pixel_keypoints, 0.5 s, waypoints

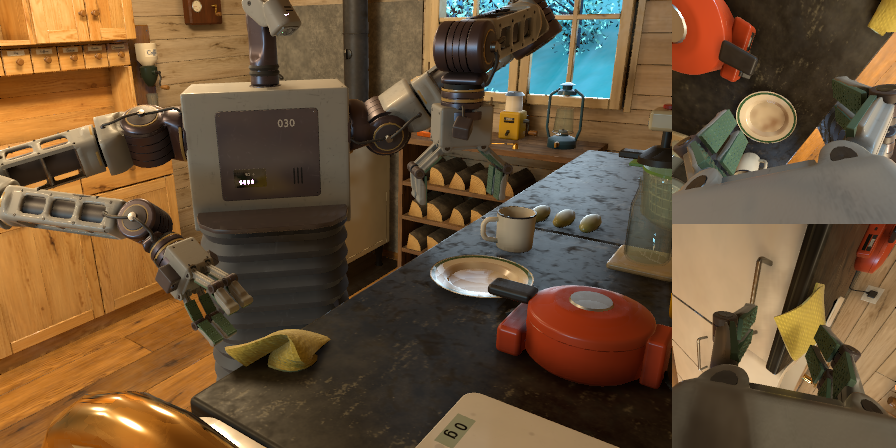R -176 153 940, 68 67 -30, 41 -69 -60, 75. L 193 -41 919, 2 94 34, -99 6 -10, 112. Camera 1383, -3 -94 -34

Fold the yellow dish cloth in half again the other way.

R348603522393689497399624508 L623348500579464500659456500
